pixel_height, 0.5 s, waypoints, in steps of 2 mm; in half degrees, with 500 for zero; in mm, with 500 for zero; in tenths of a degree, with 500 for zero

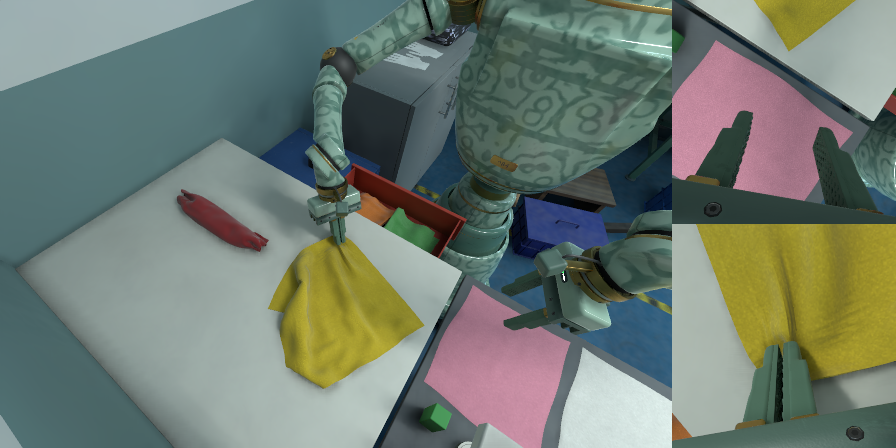R 31 605 419, 16 94 -30, -89 0 -46, 2. L 304 460 192, -33 94 8, 27 1 96, 49. Base. Camera 1405, 3 79 61, 100 -4 0

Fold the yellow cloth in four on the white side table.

R348224400501492500501 L459294448499539488504 B500500500
